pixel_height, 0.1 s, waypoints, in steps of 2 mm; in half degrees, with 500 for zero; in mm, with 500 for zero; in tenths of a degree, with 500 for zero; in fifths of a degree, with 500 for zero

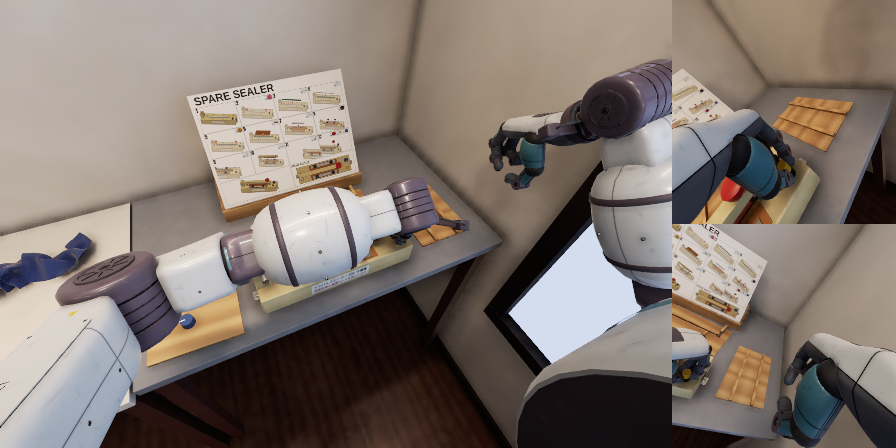R 351 418 505, 1 100 1, -17 -1 99, 10, tips 24 37 133, 26 80 136, 9 55 92. L 156 587 484, 1 100 3, -11 3 -99, 0, tips 22 -47 153, 35 -73 155, 8 -60 150. Base. Head -24 48. Camera 1498, 0 75 66, 100 0 0

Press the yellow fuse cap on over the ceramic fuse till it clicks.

R503175540t500500500i500500500m500500500 L399234455499500502500t501487495i498507498m500502499 B500500500
